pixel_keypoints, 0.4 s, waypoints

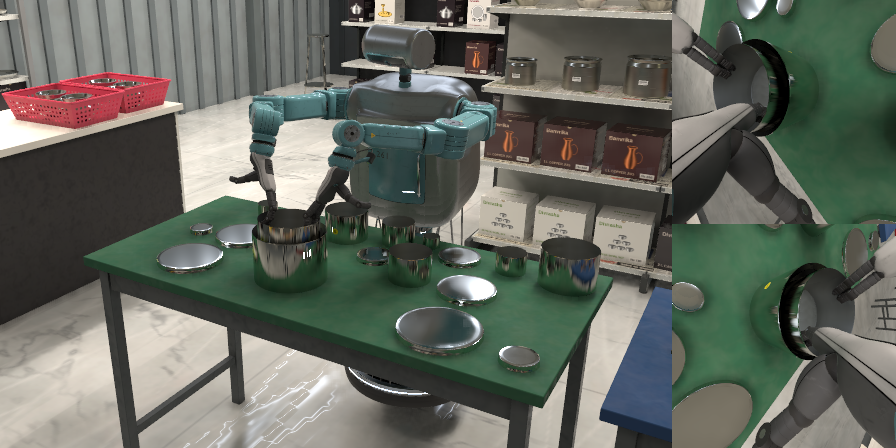R -237 -53 1888, -64 71 29, 60 70 -39, 96, tips 15 -37 106, 21 129 107, 4 130 109. L 12 1 1745, 31 91 -26, 82 -40 -42, 96, tips 15 37 106, 21 -130 108, 4 -130 108. Base. Camera 803, -1 -93 -36

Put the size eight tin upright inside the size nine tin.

R437441508397466509421513509t500500500i500495503m500492504 L490458507525508506487536506t500500500i499506504m500508503 B500501500
